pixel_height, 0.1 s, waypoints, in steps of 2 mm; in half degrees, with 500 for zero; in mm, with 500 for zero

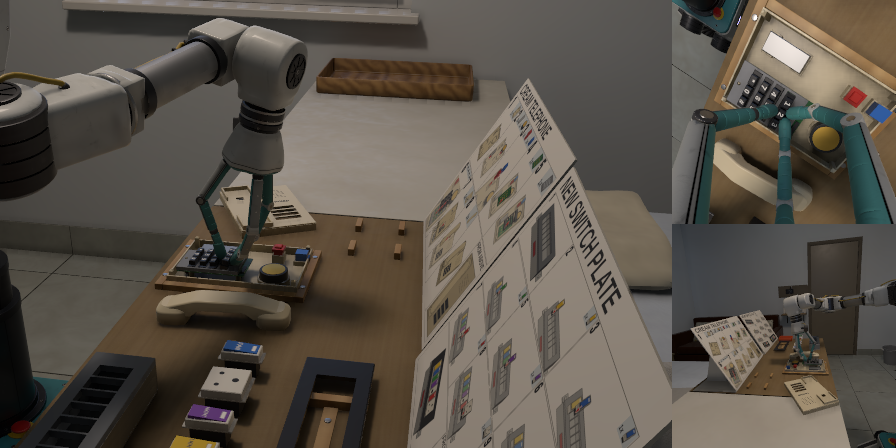R -141 474 977, -21 98 4, 97 22 -13, 9, tips 0 -15 199, 7 5 199, -6 5 199. Camera 1295, 1 40 92, 100 -2 0

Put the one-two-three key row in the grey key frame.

R232254410500500499509t500495500i504501500m497501500
